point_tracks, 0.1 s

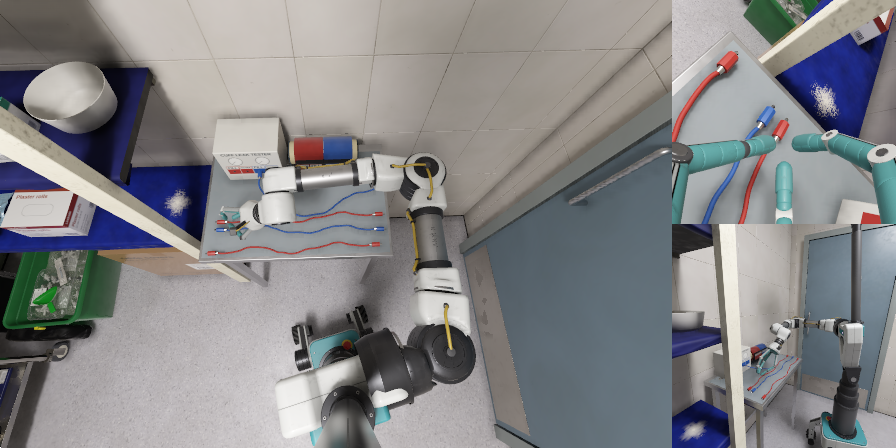R -339 -12 921, -68 8 73, -11 -99 1, 17, tips 0 -15 199, 13 7 200, -13 8 199. Base. Camera 944, 0 -36 -93
0: (246.8, 215.4, 0.834)
1: (230.2, 224.9, 0.921)
2: (229.0, 213.3, 0.921)
3: (0.000, -0.015, 0.199)
4: (0.013, 0.007, 0.200)
5: (-0.013, 0.008, 0.199)
base: (0.000, 0.000, 0.000)

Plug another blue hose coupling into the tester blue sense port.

0: (251.7, 215.6, 0.864)
1: (230.5, 227.1, 0.937)
2: (227.8, 215.9, 0.935)
5: (-0.013, 0.007, 0.199)
